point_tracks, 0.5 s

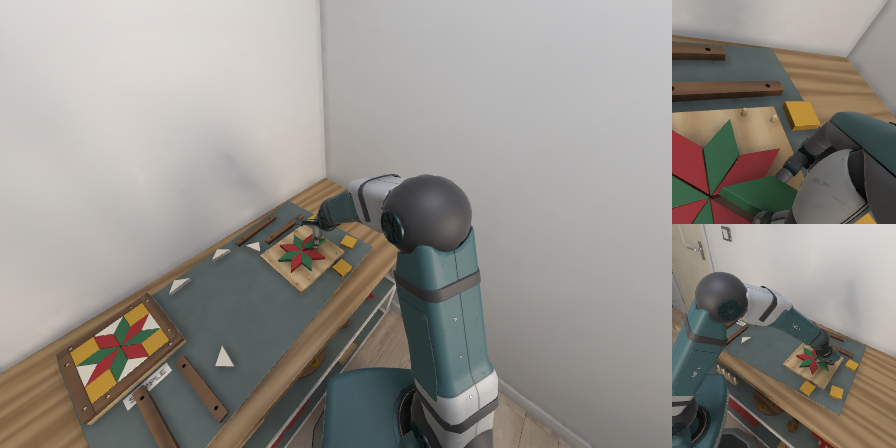R -74 61 812, -24 79 56, -2 -58 81, 19, tips 14 23 124, 15 68 126, 7 44 68. Base. Camera 680, 0 -71 -71
0: (321.3, 212.6, 0.744)
1: (314.3, 243.2, 0.796)
2: (314.8, 236.3, 0.828)
3: (0.014, 0.023, 0.124)
4: (0.015, 0.068, 0.126)
5: (0.007, 0.044, 0.068)
base: (0.000, 0.000, 0.000)

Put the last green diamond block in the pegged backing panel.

0: (320.8, 215.9, 0.752)
1: (313.7, 244.2, 0.811)
2: (314.1, 240.1, 0.830)
3: (0.015, 0.028, 0.123)
4: (0.015, 0.063, 0.125)
